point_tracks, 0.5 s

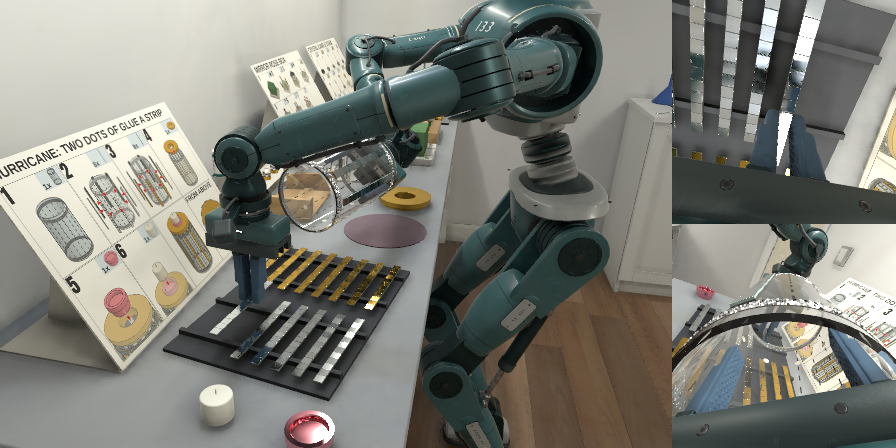R 21 -81 948, -55 34 -76, -64 -76 13, 82. L -122 99 792, 0 92 39, -92 -16 36, 12. Base. Camera 459, 0 -92 -40
0: (380.8, 159.0, 1.039)
1: (365.9, 198.4, 0.941)
2: (328.2, 154.4, 0.954)
10: (245.8, 214.4, 0.745)
11: (241.5, 288.8, 0.798)
12: (260.3, 293.2, 0.786)
base: (0.000, 0.000, 0.000)

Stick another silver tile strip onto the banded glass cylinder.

0: (381.0, 158.9, 1.039)
1: (371.2, 203.6, 0.938)
2: (323.5, 147.4, 0.956)
10: (246.1, 120.3, 0.732)
11: (243.4, 202.3, 0.784)
12: (259.8, 205.2, 0.774)
base: (0.000, 0.000, 0.001)
